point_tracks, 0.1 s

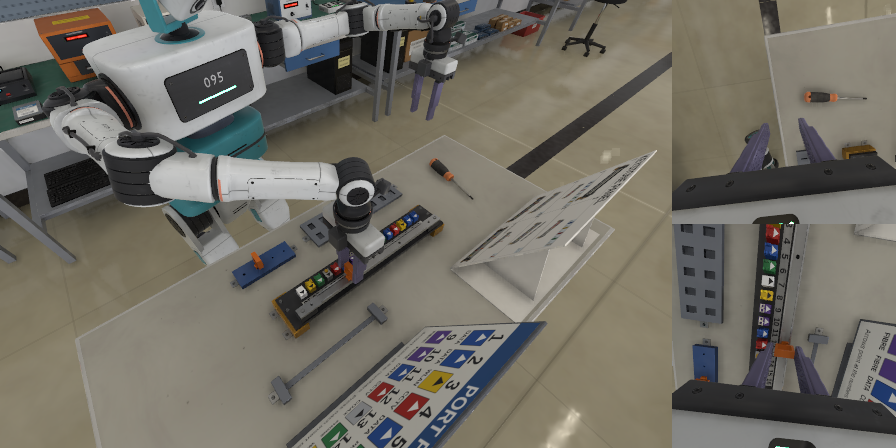R 33 102 671, 2 65 76, 61 59 -53, 39. L 272 -356 948, 1 65 76, 61 60 -52, 54. Base. Camera 679, -1 -65 -76
0: (350.8, 235.3, 0.580)
1: (341.5, 260.0, 0.686)
2: (358.2, 277.6, 0.655)
10: (429.6, 71.3, 0.857)
11: (430.0, 115.3, 0.929)
12: (412.3, 105.9, 0.968)
base: (0.000, 0.000, 0.000)

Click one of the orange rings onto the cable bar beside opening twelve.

0: (350.7, 235.1, 0.580)
1: (340.3, 258.7, 0.689)
2: (359.2, 278.7, 0.654)
10: (429.5, 71.2, 0.857)
11: (429.9, 115.2, 0.929)
12: (412.2, 105.8, 0.968)
